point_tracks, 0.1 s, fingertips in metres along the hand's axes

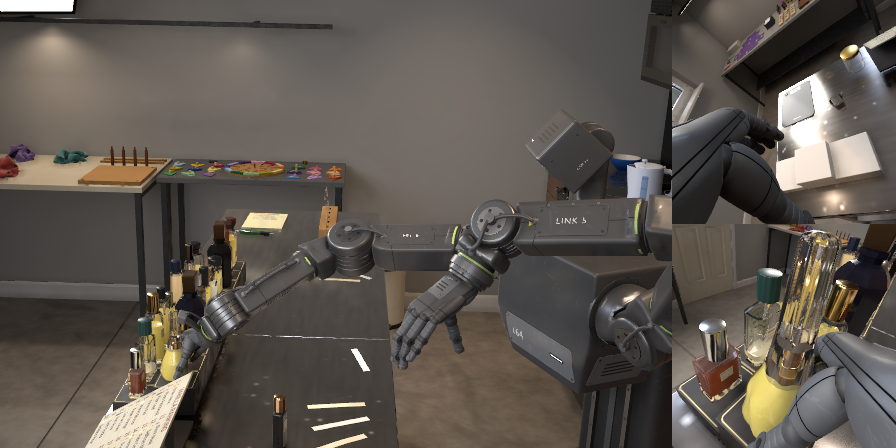R -338 300 1764, -50 86 10, -25 -25 93, 75, tips 13 -5 105, 18 83 106, 3 83 105, -11 83 102, -23 82 89. L 131 182 1187, -2 96 28, 92 -9 37, 81, tips 13 10 103, 18 -89 104, 3 -89 105, -11 -90 102, -24 -88 86. Base. Camera 1810, 2 -96 -28
0: (202.7, 317.1, 1.752)
1: (176.6, 374.9, 1.720)
2: (173.4, 356.3, 1.809)
3 thumb: (0.013, -0.005, 0.105)
4 index: (0.018, 0.083, 0.106)
5 middle: (0.003, 0.083, 0.105)
6 ring: (-0.011, 0.083, 0.102)
7 little: (-0.023, 0.082, 0.089)
10: (432.0, 271.1, 1.153)
11: (458.3, 345.8, 1.206)
12: (395.7, 356.1, 1.168)
13 thumb: (0.013, 0.010, 0.103)
14 index: (0.018, -0.089, 0.104)
15 middle: (0.003, -0.089, 0.105)
16 ring: (-0.011, -0.090, 0.102)
17 little: (-0.024, -0.088, 0.086)
base: (0.000, 0.000, 0.000)

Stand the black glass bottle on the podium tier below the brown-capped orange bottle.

0: (202.3, 299.3, 1.741)
1: (176.1, 357.1, 1.708)
2: (172.9, 339.2, 1.798)
4 index: (0.018, 0.084, 0.106)
5 middle: (0.003, 0.084, 0.105)
6 ring: (-0.011, 0.084, 0.102)
7 little: (-0.023, 0.083, 0.089)
10: (431.8, 271.1, 1.154)
11: (458.3, 345.8, 1.206)
12: (395.6, 356.2, 1.168)
